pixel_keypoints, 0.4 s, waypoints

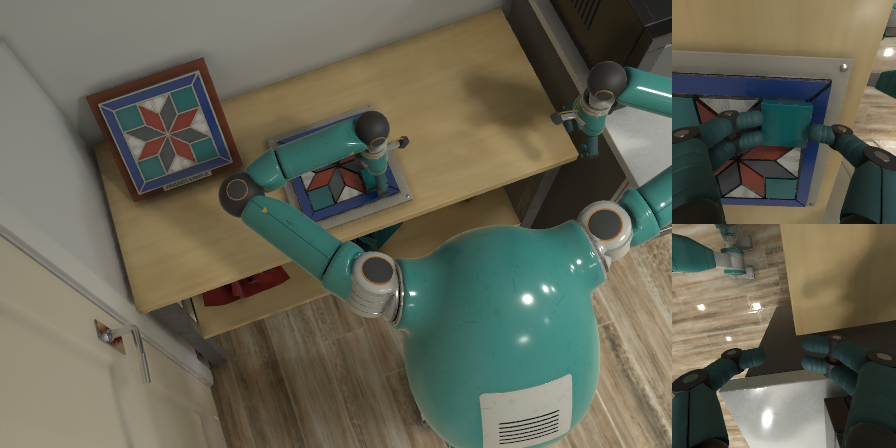R 527 -184 1647, 6 37 93, -21 -90 38, 35, tips 0 -27 129, 12 25 131, -12 25 131. L 89 -112 1763, 7 35 93, 33 88 -36, 43, tips 0 32 130, 12 -28 132, -12 -28 131. Base. Camera 1649, -6 -36 -93

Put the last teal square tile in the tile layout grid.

R752331500743387501735359499t500500501i500500500m500500500 L534394502539441503531415500t500496498i500504499m500503499 B500500500
